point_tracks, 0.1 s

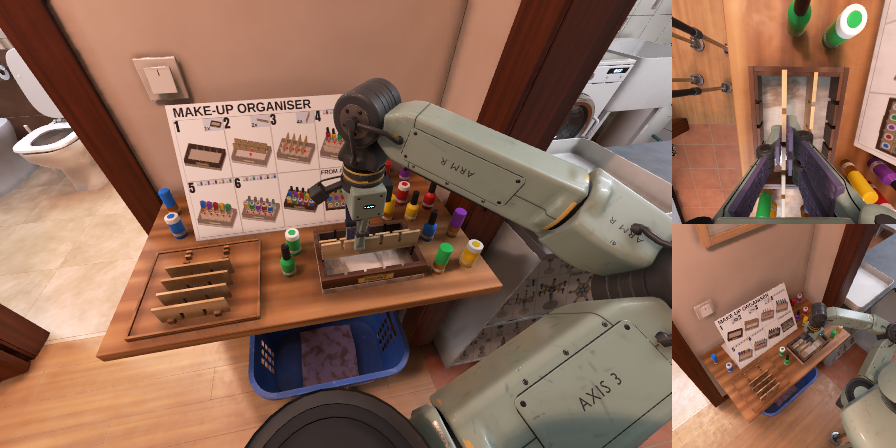R 43 31 517, 1 72 70, -19 -68 70, 4. Base. Camera 476, 0 -72 -70
0: (361.0, 189.4, 0.433)
1: (358.9, 243.7, 0.508)
2: (355.8, 234.7, 0.525)
base: (0.000, 0.000, 0.000)

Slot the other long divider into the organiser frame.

0: (360.6, 190.8, 0.434)
1: (358.3, 244.1, 0.510)
2: (355.8, 236.5, 0.525)
